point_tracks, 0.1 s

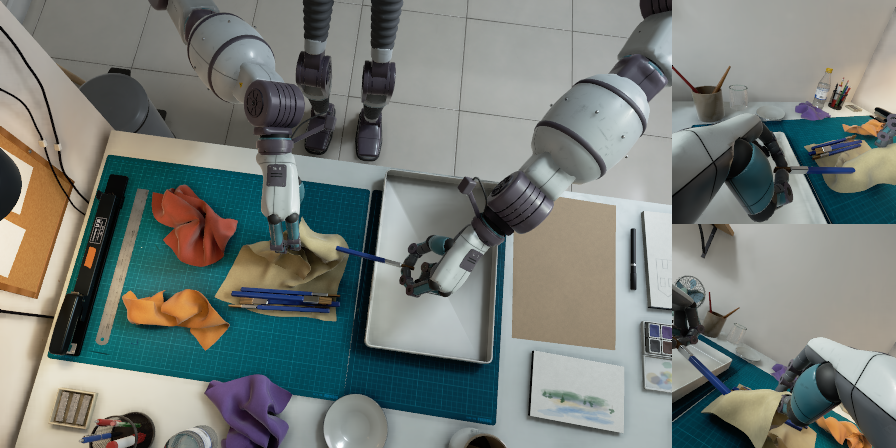R -84 29 951, 5 71 70, -7 70 -71, 0, tips 22 51 151, 30 69 153, 6 67 153. L 136 88 976, -63 11 77, 19 -94 29, 0, tips 24 -47 133, 29 -66 136, 9 -56 79. Base. Camera 1038, 1 -29 -96
0: (282.9, 190.3, 0.867)
1: (291.6, 234.2, 0.958)
2: (290.2, 241.8, 0.944)
3: (0.022, 0.051, 0.151)
4: (0.030, 0.069, 0.153)
5: (0.006, 0.067, 0.153)
10: (454.1, 265.5, 0.884)
11: (405.0, 263.0, 0.979)
12: (403.5, 272.8, 0.973)
13: (0.024, -0.047, 0.133)
14: (0.029, -0.066, 0.136)
15: (0.009, -0.056, 0.079)
base: (0.000, 0.000, 0.000)

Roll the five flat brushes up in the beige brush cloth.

0: (282.9, 190.4, 0.867)
1: (291.5, 234.2, 0.958)
2: (290.1, 241.8, 0.944)
3: (0.023, 0.056, 0.149)
4: (0.030, 0.064, 0.152)
5: (0.006, 0.068, 0.153)
10: (459.4, 266.5, 0.882)
11: (409.7, 263.9, 0.977)
12: (408.2, 273.7, 0.972)
13: (0.025, -0.053, 0.130)
14: (0.029, -0.060, 0.132)
15: (0.009, -0.055, 0.079)
